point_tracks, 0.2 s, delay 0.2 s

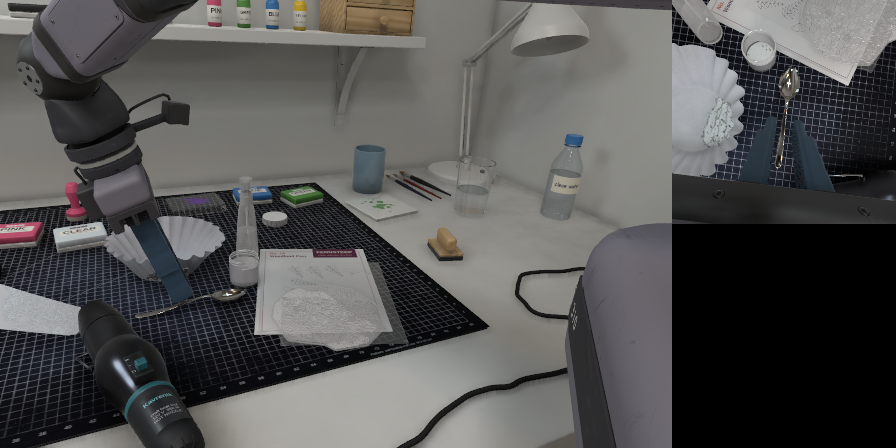R -198 75 593, 24 83 51, 41 39 -82, 21. Camera 356, 5 -92 -40
0: (132.7, 201.5, 0.532)
1: (174.4, 275.4, 0.610)
2: (178.9, 291.3, 0.576)

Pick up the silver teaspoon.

0: (134.5, 207.4, 0.536)
1: (175.0, 280.8, 0.613)
2: (179.5, 296.7, 0.580)
